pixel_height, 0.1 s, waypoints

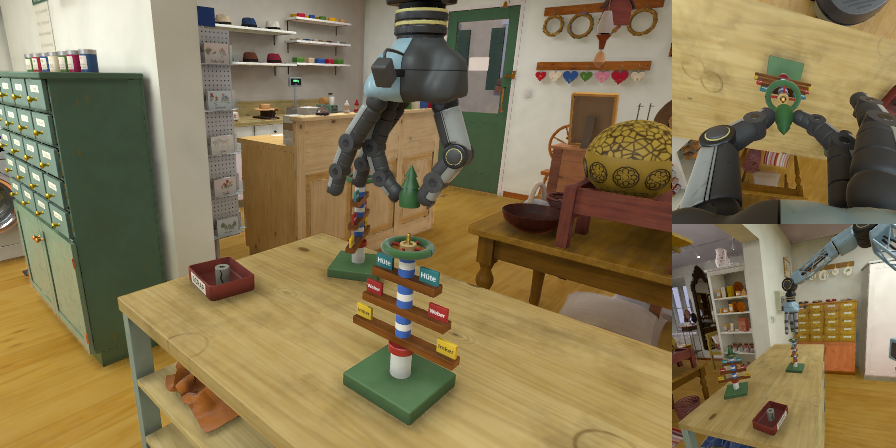R 96 132 560, 0 100 0, -82 0 57, 21, tips 0 -23 175, 30 95 177, 0 21 177, -30 95 177. Camera 431, 0 31 95, 100 -1 0

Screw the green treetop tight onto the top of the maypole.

R409188297500501500485t500512496i500500500m500482493r500500500
